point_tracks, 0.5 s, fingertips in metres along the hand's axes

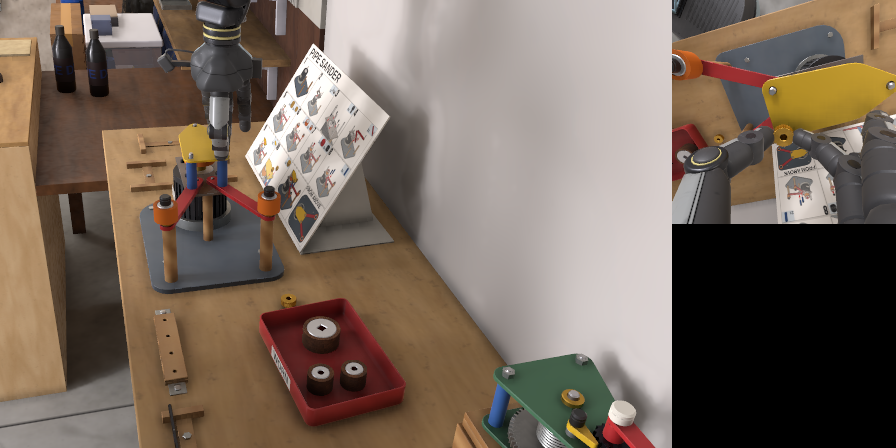R -196 -142 1248, -7 86 51, -2 -51 86, 19, tips 0 -23 175, 30 103 173, 0 20 177, -30 95 177. Camera 1572, 7 -86 -51
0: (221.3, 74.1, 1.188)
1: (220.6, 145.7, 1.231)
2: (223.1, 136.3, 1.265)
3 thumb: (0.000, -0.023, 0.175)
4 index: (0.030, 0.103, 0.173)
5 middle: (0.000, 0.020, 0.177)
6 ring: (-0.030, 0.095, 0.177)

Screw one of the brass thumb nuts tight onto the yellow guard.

0: (219.4, 74.8, 1.187)
1: (214.1, 143.1, 1.241)
2: (226.4, 140.2, 1.255)
3 thumb: (0.000, -0.007, 0.169)
4 index: (0.030, 0.108, 0.170)
5 middle: (0.000, -0.005, 0.167)
6 ring: (-0.030, 0.094, 0.177)
